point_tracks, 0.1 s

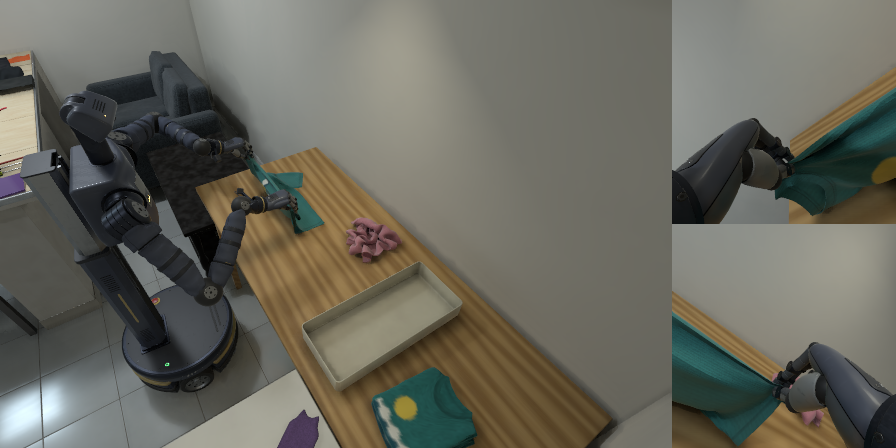R -175 -67 1438, 47 40 79, 70 -71 -7, 0, tips 17 38 124, 22 52 126, 7 50 126, -12 47 122, -28 49 109. L -402 -317 1697, 47 40 79, -70 71 6, 0, tips 15 -37 124, 22 -52 126, 3 -51 125, -12 -47 122, -28 -48 109. Base. Camera 1896, 0 -72 -69
0: (272.3, 191.9, 1.344)
1: (289.0, 207.7, 1.439)
2: (292.5, 204.2, 1.438)
3: (0.017, 0.038, 0.124)
4: (0.022, 0.052, 0.126)
5: (0.007, 0.050, 0.126)
6: (-0.012, 0.047, 0.122)
7: (-0.028, 0.049, 0.109)
10: (231.1, 140.4, 1.602)
11: (247.5, 156.7, 1.698)
12: (250.4, 153.6, 1.697)
13: (0.015, -0.037, 0.124)
14: (0.022, -0.052, 0.126)
15: (0.003, -0.051, 0.125)
16: (-0.012, -0.047, 0.122)
17: (-0.028, -0.048, 0.109)
base: (0.000, 0.000, 0.000)

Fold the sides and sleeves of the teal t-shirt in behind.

0: (269.1, 196.3, 1.348)
1: (285.7, 212.0, 1.443)
2: (289.3, 208.5, 1.442)
3: (0.021, 0.077, 0.102)
4: (0.018, 0.027, 0.114)
5: (0.006, 0.038, 0.119)
10: (228.5, 144.2, 1.608)
11: (244.8, 160.5, 1.703)
12: (247.8, 157.5, 1.702)
13: (0.021, -0.077, 0.102)
14: (0.018, -0.028, 0.114)
15: (0.005, -0.040, 0.119)
